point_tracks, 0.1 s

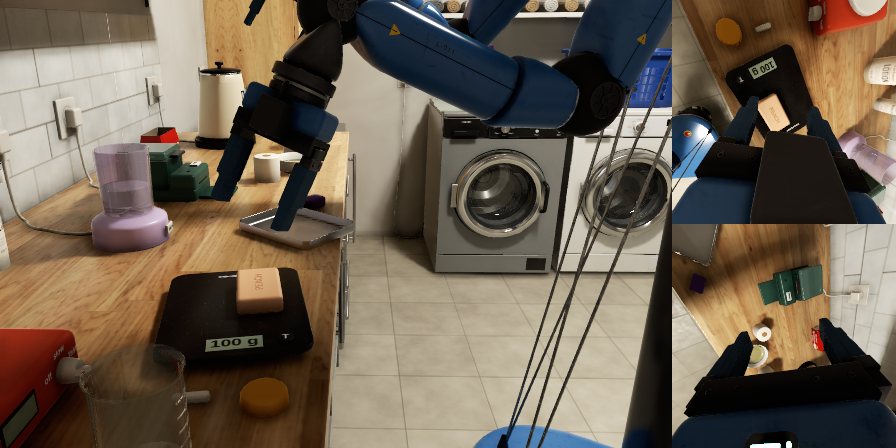R -120 -366 1099, -52 80 29, -85 -51 -12, 94. L -91 -21 623, -39 91 14, -85 -42 32, 70. Camera 338, -1 -94 -33
0: (304.0, -24.7, 1.064)
1: (298.0, 49.2, 1.106)
2: (246.8, 16.7, 1.092)
10: (294.1, 100.6, 0.606)
11: (219.5, 187.4, 0.637)
12: (285.9, 220.8, 0.608)

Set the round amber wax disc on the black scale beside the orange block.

0: (310.3, -28.8, 1.086)
1: (296.6, 42.6, 1.128)
2: (250.4, 4.9, 1.115)
10: (315.7, 130.3, 0.581)
11: (233.6, 215.3, 0.611)
12: (289.7, 252.8, 0.567)
